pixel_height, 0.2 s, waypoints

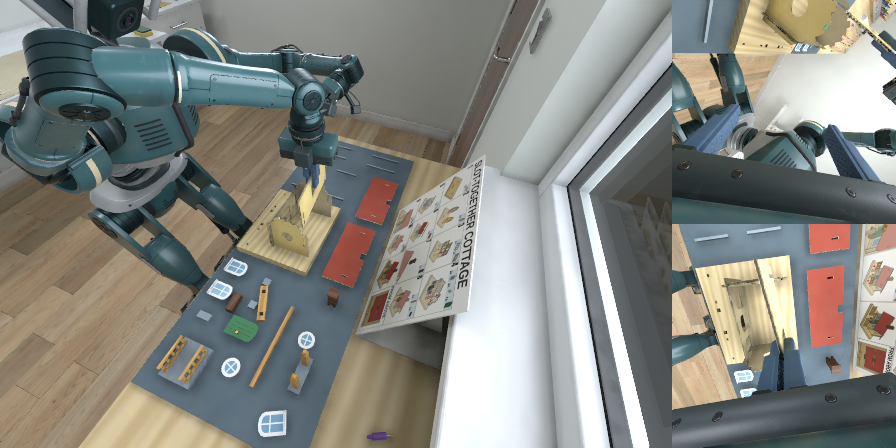R -31 455 513, 6 100 4, 96 -5 -28, 3. L -60 459 760, -59 43 -68, 9 -80 -59, 100. Base. Camera 679, 4 76 65, 100 -5 0

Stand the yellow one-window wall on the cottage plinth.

R315185209497511506497 L306121217500499501500 B500500500
